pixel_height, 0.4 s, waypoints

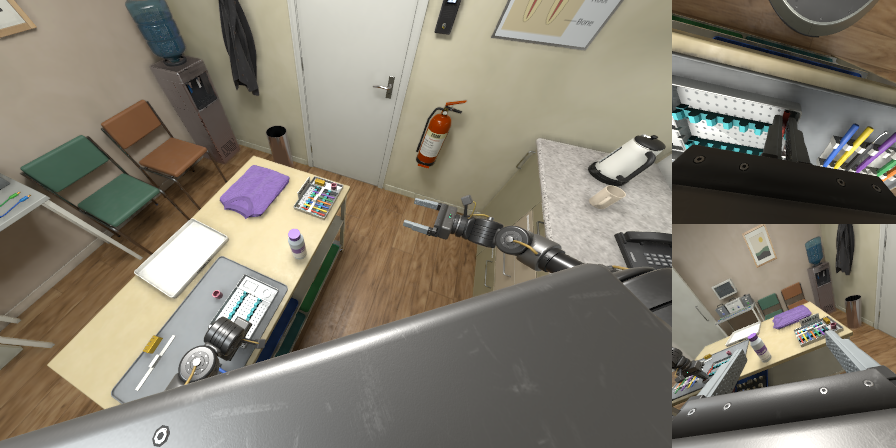R 252 584 442, -87 16 48, 50 14 86, 110. L -325 851 101, -17 98 7, -40 0 -92, 7. Base. Camera 882, 0 83 56, 100 0 0

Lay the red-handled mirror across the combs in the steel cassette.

R412211298 L240338031500500500515
